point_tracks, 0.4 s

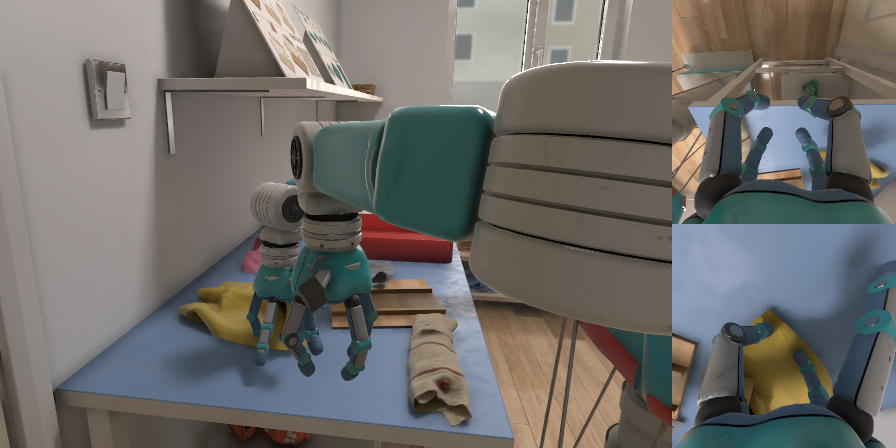R -87 182 743, -1 98 19, -98 -5 18, 35, tips 0 -24 123, 96 0 108, 0 24 123, -94 0 110. L -5 142 504, 0 97 24, -82 13 -56, 44, tips 0 29 123, 29 0 123, 0 -29 123, -29 0 123. Base. Camera 371, 0 -97 -24
0: (279.4, 264.9, 0.719)
1: (297.0, 339.3, 0.738)
2: (264.0, 336.1, 0.748)
3: (0.000, -0.024, 0.123)
4: (0.096, 0.000, 0.108)
5: (0.000, 0.024, 0.123)
6: (-0.094, 0.000, 0.110)
10: (330.8, 248.2, 0.475)
11: (305.3, 364.0, 0.486)
12: (354.5, 346.6, 0.521)
13: (0.000, 0.029, 0.123)
14: (0.029, 0.000, 0.123)
15: (0.000, -0.029, 0.123)
16: (-0.029, 0.000, 0.123)
base: (0.000, 0.000, 0.000)

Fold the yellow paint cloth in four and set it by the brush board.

0: (282.4, 276.2, 0.685)
1: (301.8, 354.4, 0.701)
2: (264.3, 350.6, 0.712)
3: (0.000, -0.027, 0.124)
5: (0.000, 0.025, 0.124)
6: (-0.097, 0.000, 0.108)
10: (330.3, 248.9, 0.475)
11: (304.9, 364.6, 0.486)
12: (354.2, 347.1, 0.521)
14: (0.030, 0.000, 0.123)
15: (0.000, -0.028, 0.123)
16: (-0.030, 0.000, 0.123)
